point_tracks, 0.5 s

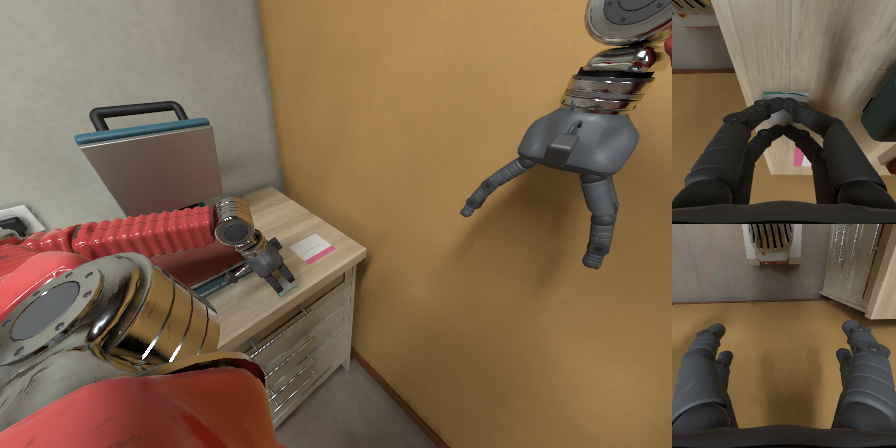R 268 1 333, 0 82 58, -67 -43 60, 126, tips 18 -74 147, 18 74 147, -18 74 147, -18 -74 147. L -143 151 630, 24 66 71, -64 -44 63, 0, tips 19 5 148, 18 -6 149, -18 -6 148, -18 6 148. Camera 1421, 0 -82 -58
0: (575.6, 136.2, 0.264)
1: (594.8, 249.8, 0.289)
2: (472.3, 204.2, 0.377)
3: (0.018, -0.074, 0.147)
4: (0.018, 0.074, 0.147)
5: (-0.018, 0.074, 0.147)
6: (-0.018, -0.074, 0.147)
10: (260.3, 254.1, 0.545)
11: (279.5, 277.6, 0.636)
12: (283.2, 282.1, 0.624)
13: (0.019, 0.005, 0.148)
14: (0.018, -0.006, 0.149)
15: (-0.018, -0.006, 0.148)
16: (-0.018, 0.006, 0.148)

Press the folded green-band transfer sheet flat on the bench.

0: (575.2, 136.2, 0.264)
1: (594.5, 249.6, 0.289)
2: (472.2, 204.2, 0.378)
10: (259.8, 253.0, 0.543)
11: (279.1, 276.8, 0.634)
12: (282.8, 281.3, 0.622)
13: (0.019, -0.032, 0.121)
14: (0.018, 0.044, 0.105)
15: (-0.018, 0.040, 0.108)
16: (-0.018, -0.041, 0.107)
